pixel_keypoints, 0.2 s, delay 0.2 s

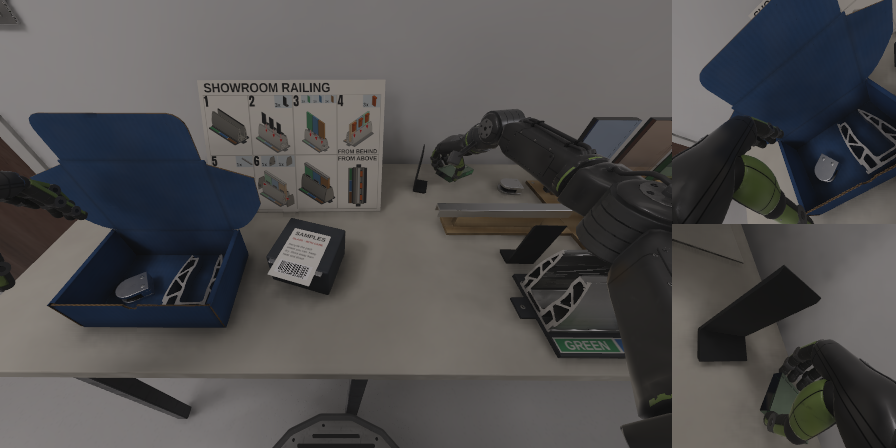R 319 -151 742, 25 53 81, -52 -63 58, 48, tips 16 18 124, 21 81 125, 4 80 125, -12 74 122, -27 76 110. L -388 25 341, 0 71 71, 0 71 -71, 96, tips 15 12 123, 21 -106 124, 4 -106 125, -13 -107 122, -28 -104 102. Base. Head 0 45. Camera 445, 0 -71 -71

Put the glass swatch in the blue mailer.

R621367444622428456607413446t502537489i499474495m500484497r500498500l500498500 L125408497 B500500500
